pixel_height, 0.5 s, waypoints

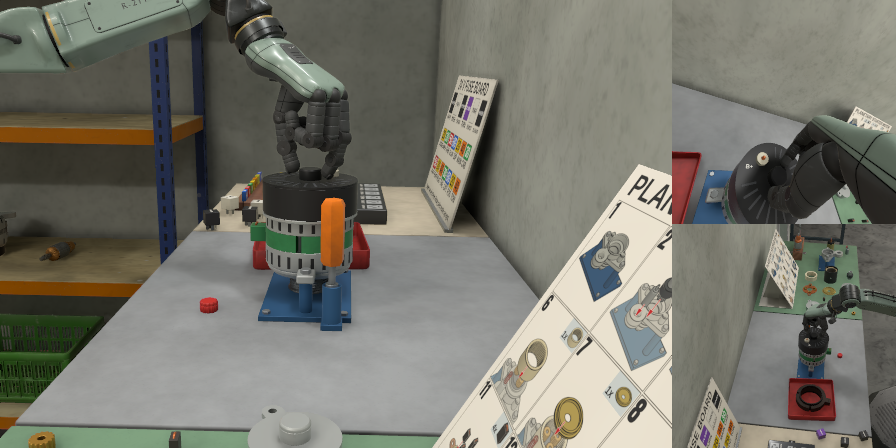R -33 132 851, -2 100 3, 86 3 -51, 20, tips 20 28 148, 20 84 150, 8 52 87, -13 49 78. Base. Camera 323, 0 25 97, 100 -2 0

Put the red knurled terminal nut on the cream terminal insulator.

R306151206500500500501t500499500i500500500m500501502r500500502 B500500500
